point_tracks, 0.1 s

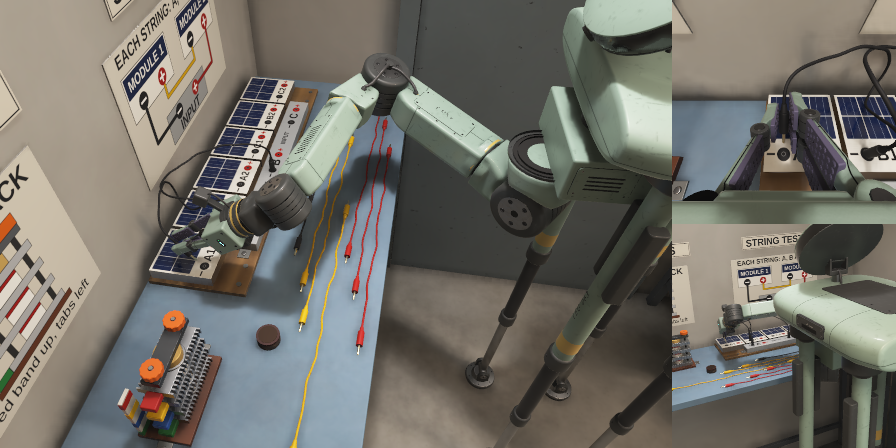R -280 36 932, -80 29 52, 17 -72 67, 11. Camera 806, -1 -68 -74
0: (228.1, 223.7, 0.869)
1: (179.7, 248.8, 0.921)
2: (186.1, 236.1, 0.942)

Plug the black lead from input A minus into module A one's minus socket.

0: (230.7, 225.7, 0.871)
1: (182.6, 250.0, 0.925)
2: (188.2, 238.5, 0.943)
